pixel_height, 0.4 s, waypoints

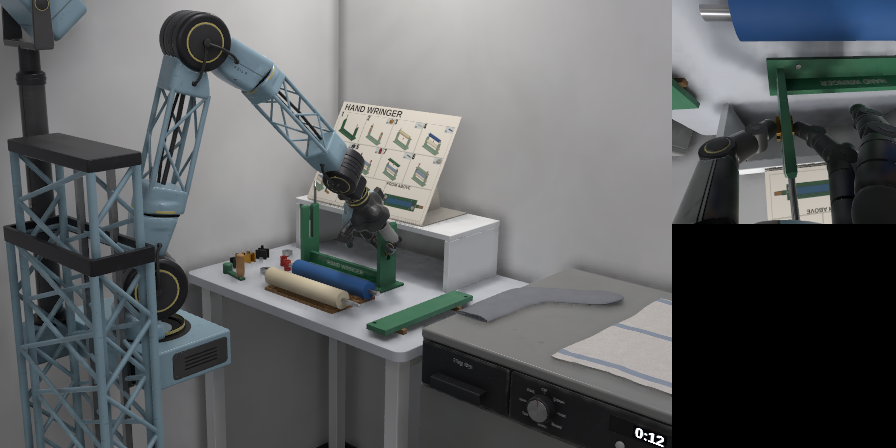R 120 637 2138, 36 78 51, -71 -12 70, 18, tips 0 -21 175, 30 94 177, 0 21 179, -30 95 176. Camera 754, 0 26 96, 100 0 0

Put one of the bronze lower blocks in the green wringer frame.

R382250102500500500485t500503499i500500500m500492497r500500500
